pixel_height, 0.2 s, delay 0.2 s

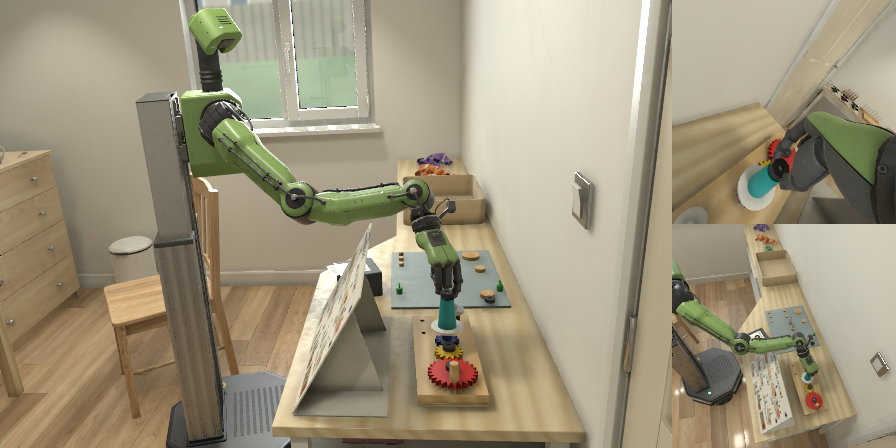R 210 567 1152, 3 100 -3, 26 -4 -97, 6, tips 3 31 125, 27 60 126, 6 45 69, -11 41 61. Base. Camera 737, -2 32 95, 100 6 0

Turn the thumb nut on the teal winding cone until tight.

R446290170500500500510t505492499i495507499m500500499r500500500 B500500500
